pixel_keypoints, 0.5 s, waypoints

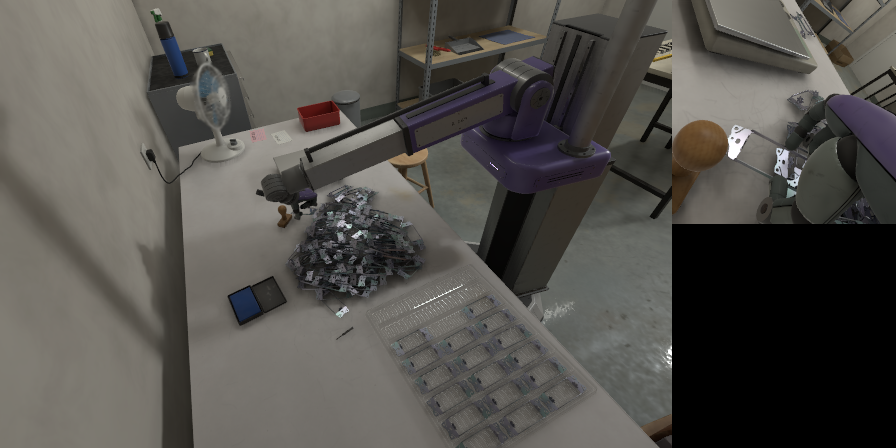R -108 -41 1203, 16 71 69, 47 -67 57, 11, tips 17 25 104, 18 71 106, 7 31 73, -8 28 67, -17 30 58. Base. Camera 819, -9 -73 -68

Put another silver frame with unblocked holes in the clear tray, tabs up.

R458413455464460461468455456t501508497i501491497m500501497r500501497l500501499
